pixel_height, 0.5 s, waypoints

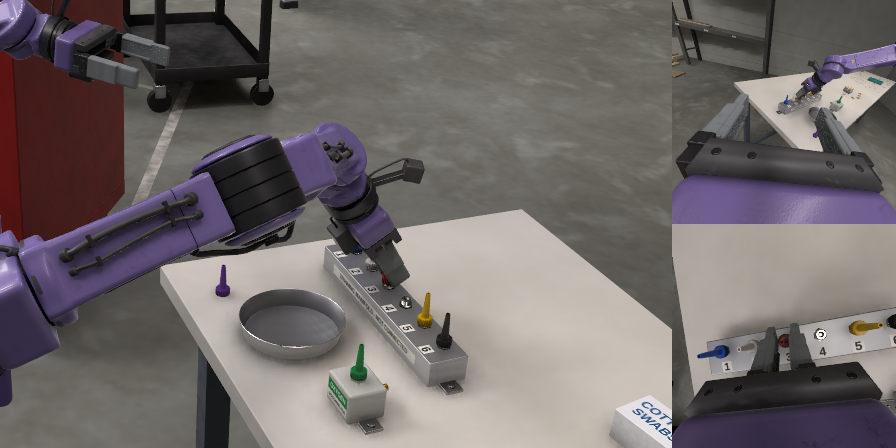R 138 756 1310, 48 85 22, 41 1 -91, 19. L -229 577 1538, 95 10 -29, -29 0 -96, 94. Camera 819, 4 47 88, 100 -8 0

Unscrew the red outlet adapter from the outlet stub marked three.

R391268062500411500481 L145065241
